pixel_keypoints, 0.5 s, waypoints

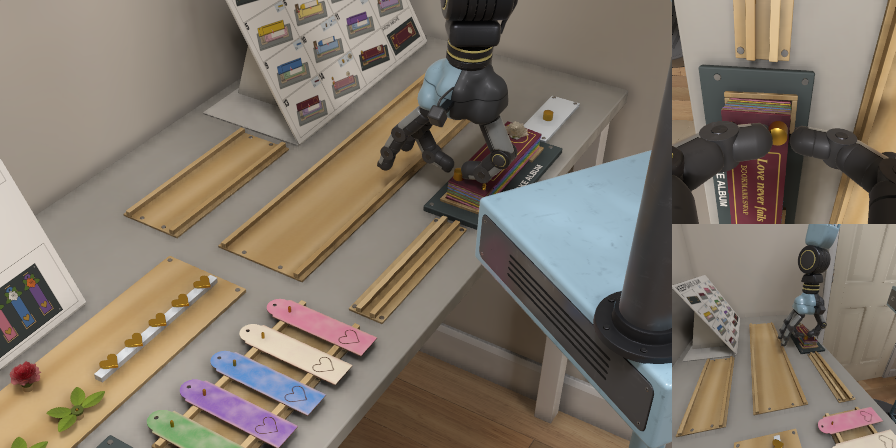R 170 -76 1437, -2 79 61, -85 -34 41, 13, tips 0 -21 157, 30 97 175, 0 15 161, -30 97 175. Camera 853, -1 -80 -60

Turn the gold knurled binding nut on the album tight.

R627308502630414510608426488t500494500i500500500m500502500r500500500
